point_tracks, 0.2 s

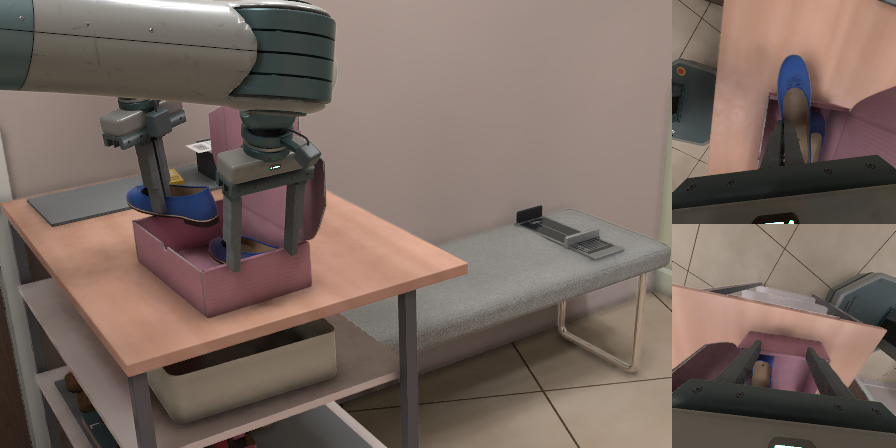R -106 41 1320, -7 85 52, -83 23 -50, 83. L -279 -34 1465, 11 89 43, 60 -41 68, 3. Base. Camera 1331, -5 -93 -36
0: (264.4, 178.9, 1.257)
1: (292.2, 243.1, 1.346)
2: (229.7, 260.9, 1.294)
10: (145.4, 131.5, 1.413)
11: (166.0, 199.1, 1.473)
12: (155.4, 204.8, 1.457)
base: (0.000, 0.000, 0.000)

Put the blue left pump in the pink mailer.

0: (264.1, 184.0, 1.260)
1: (292.5, 248.2, 1.348)
2: (229.7, 266.3, 1.296)
10: (161.7, 141.6, 1.365)
11: (183.1, 212.0, 1.421)
12: (172.4, 216.7, 1.410)
